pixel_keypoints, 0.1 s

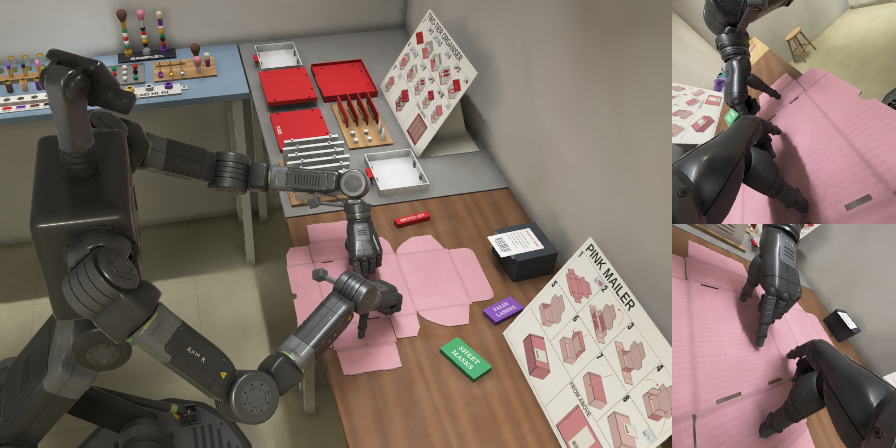R 90 209 1720, 3 72 70, 56 -59 58, 73, tips 15 -13 123, 16 105 124, 6 44 74, -10 40 66, -21 39 60. L 50 126 1818, 1 81 59, -18 -58 80, 72, tips 15 12 123, 16 -106 124, 6 -44 74, -10 -40 66, -21 -39 60. Base. Camera 2088, 1 -76 -65

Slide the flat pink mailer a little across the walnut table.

R537587501527658502547621500t500501500i500500500m500500500r500500500l500500500 L519520501515563499523596503t500500500i500500500m500500500r500500500l500500500 B500500500
